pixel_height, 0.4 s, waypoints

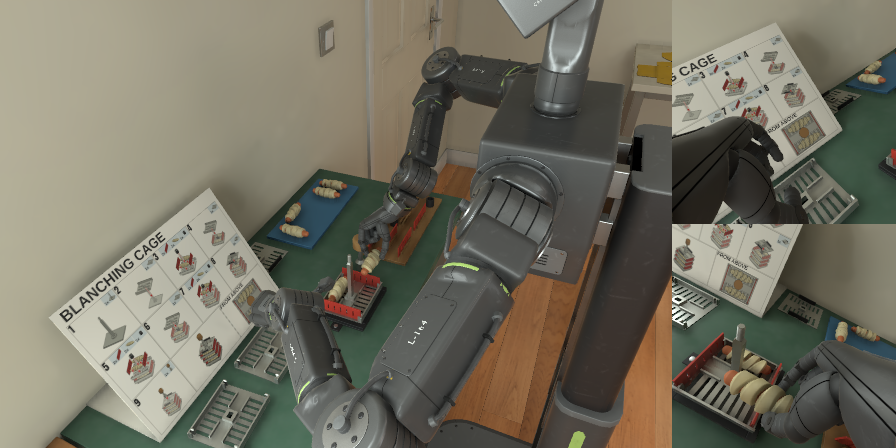R 49 746 896, 1 94 -34, -87 17 46, 14, tips 14 21 104, 13 57 105, 5 38 52, -9 36 47, -18 35 43. L -143 725 689, 9 93 35, 80 14 -58, 18, tips 14 -18 91, 14 -61 92, 5 -36 62, -8 -34 55, -18 -33 50. Base. Camera 855, -3 59 81, 100 5 0

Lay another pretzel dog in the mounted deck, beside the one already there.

R366278074499495500487t501512497i501488497m500500500r500500500l500500500 L280317130500500500501t500500500i500500500m500500499r500500499l500500500 B500500500
